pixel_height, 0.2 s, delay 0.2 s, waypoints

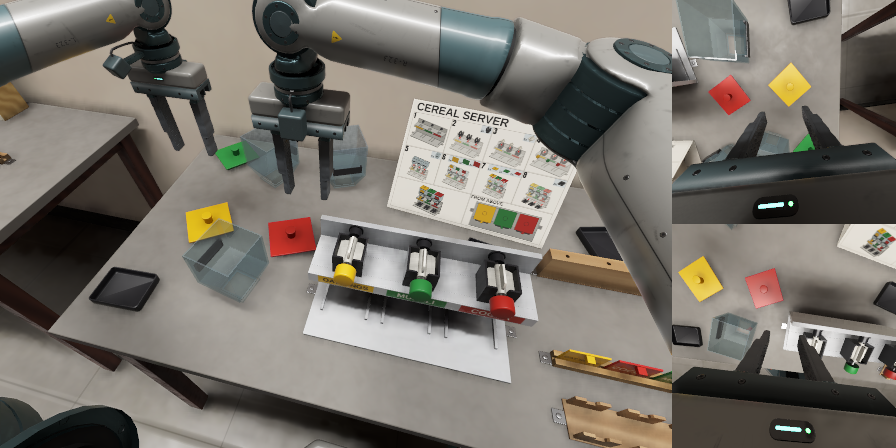R -48 374 410, 0 100 0, 97 0 -23, 52. L -295 405 574, 0 100 0, -97 0 23, 66. Base. Camera 636, 0 75 66, 100 0 0

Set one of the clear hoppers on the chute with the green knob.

R307187264501500500500 L193144235500500500500
